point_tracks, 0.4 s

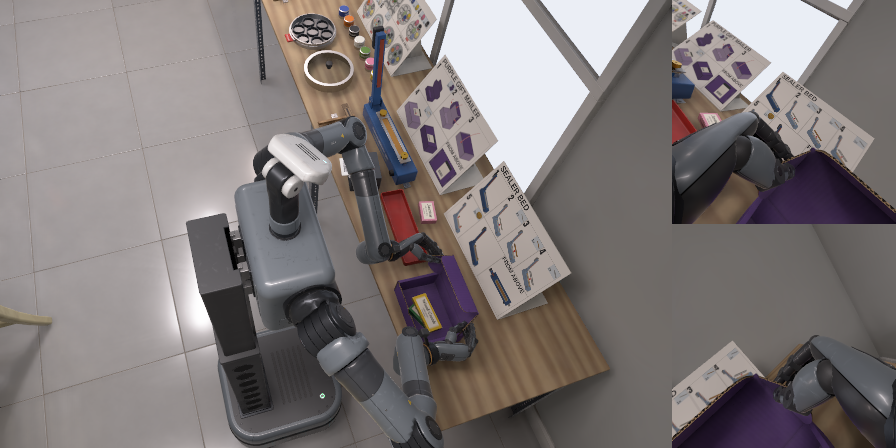R 377 297 1569, 48 -56 67, 86 47 -22, 0, tips 17 38 123, 24 54 125, 6 53 124, -13 50 121. L 313 101 1682, 84 54 12, -42 77 -48, 0, tips 17 -36 123, 24 -53 125, 6 -51 124, -13 -51 120. Base. Camera 2458, 6 -50 -86
0: (452.1, 356.7, 1.489)
1: (463.1, 324.5, 1.572)
2: (469.4, 328.1, 1.567)
3: (0.017, 0.038, 0.123)
4: (0.024, 0.054, 0.125)
5: (0.006, 0.053, 0.124)
6: (-0.013, 0.050, 0.121)
10: (404.8, 234.9, 1.668)
11: (435.7, 258.3, 1.677)
12: (437.9, 253.1, 1.687)
13: (0.017, -0.036, 0.123)
14: (0.024, -0.053, 0.125)
15: (0.006, -0.051, 0.124)
16: (-0.013, -0.051, 0.120)
base: (0.000, 0.000, 0.000)

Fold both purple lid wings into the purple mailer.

0: (431.0, 349.2, 1.524)
1: (451.7, 320.4, 1.592)
2: (457.2, 325.1, 1.585)
3: (0.018, 0.046, 0.120)
4: (0.023, 0.045, 0.122)
5: (0.006, 0.051, 0.123)
6: (-0.013, 0.050, 0.120)
10: (396.7, 254.2, 1.661)
11: (432.4, 269.3, 1.672)
12: (433.2, 263.6, 1.682)
13: (0.018, -0.045, 0.121)
14: (0.024, -0.045, 0.122)
15: (0.006, -0.047, 0.123)
